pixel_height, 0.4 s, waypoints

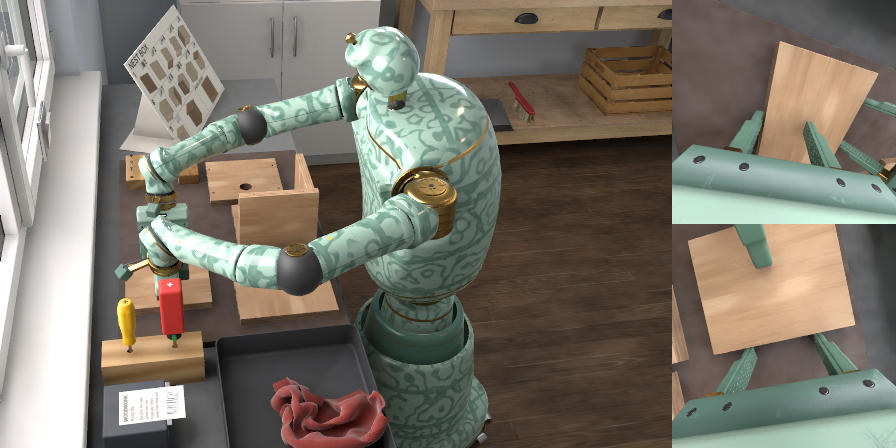R -318 1181 1434, 7 93 -37, -98 -1 -21, 80. L -289 1169 1297, -6 95 29, -20 -30 93, 57. Base. Camera 1215, 3 59 80, 100 -6 0

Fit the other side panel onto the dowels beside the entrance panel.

R165258034499500500500 L167283070495500499499 B500500500
